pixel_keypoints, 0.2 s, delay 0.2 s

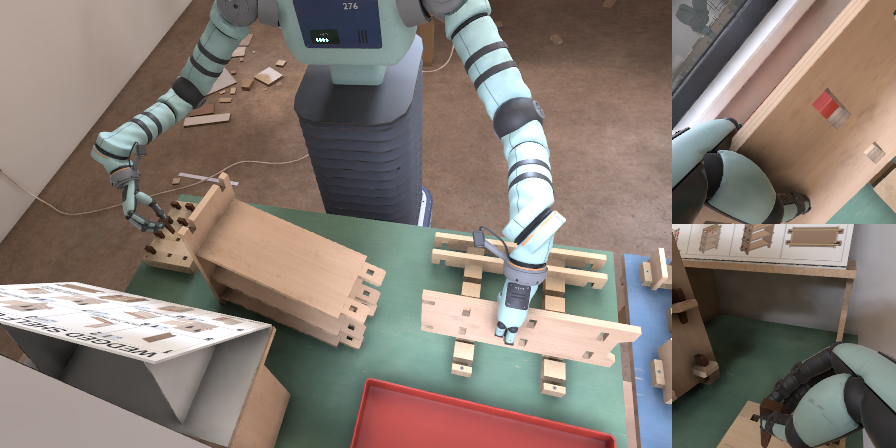R -409 -6 1042, 76 53 37, -29 79 -54, 3, tips 13 32 104, 19 48 104, 4 48 105. L 292 181 779, 15 57 81, 27 -81 52, 7, tips 13 -28 104, 18 -47 105, 4 -47 105. Base. Camera 1692, -15 -57 -81

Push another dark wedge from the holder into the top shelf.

R273401393324455396320463397t502518492i498490496m500492496 L687566389673613402672630405t502477489i499513494m500506496 B500500500
